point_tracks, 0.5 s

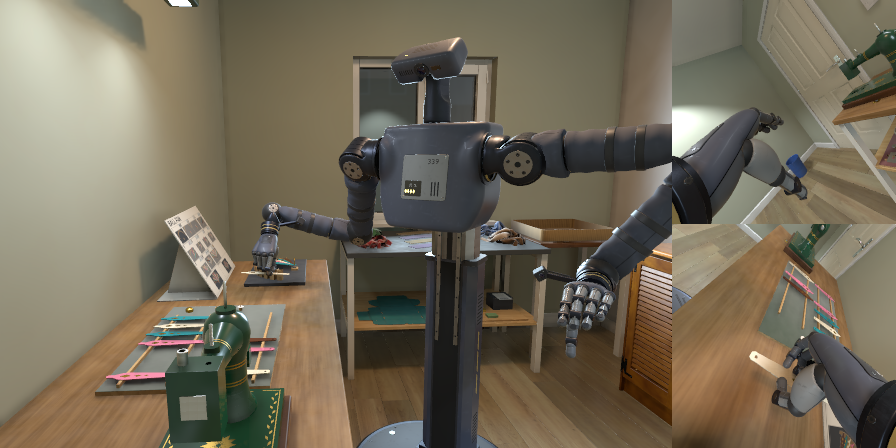R -215 170 1413, 1 99 16, -10 16 -98, 8, tips 17 29 107, 18 60 108, 7 44 71, -10 41 63, -21 40 56. L 397 192 729, -43 78 -46, 42 62 66, 96, tips 15 12 123, 21 -106 124, 4 -106 125, -13 -107 122, -28 -104 102. Base. Camera 459, -1 -99 -16
0: (268.8, 238.9, 1.394)
1: (271.0, 273.4, 1.427)
2: (268.9, 275.8, 1.400)
3: (0.017, 0.029, 0.107)
4: (0.018, 0.060, 0.108)
5: (0.007, 0.044, 0.071)
6: (-0.010, 0.041, 0.063)
7: (-0.021, 0.040, 0.056)
10: (580.0, 276.8, 0.784)
11: (570.2, 350.2, 0.767)
12: (566.0, 319.8, 0.690)
13: (0.015, 0.012, 0.123)
14: (0.021, -0.106, 0.124)
15: (0.004, -0.106, 0.125)
16: (-0.013, -0.107, 0.122)
17: (-0.028, -0.104, 0.102)
base: (0.000, 0.000, 0.000)

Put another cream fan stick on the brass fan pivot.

0: (273.3, 232.6, 1.512)
1: (275.6, 264.5, 1.546)
2: (273.5, 266.4, 1.521)
3: (0.017, 0.030, 0.106)
4: (0.018, 0.058, 0.107)
7: (-0.021, 0.040, 0.057)
10: (580.0, 276.9, 0.784)
11: (570.2, 350.3, 0.767)
12: (566.0, 319.9, 0.690)
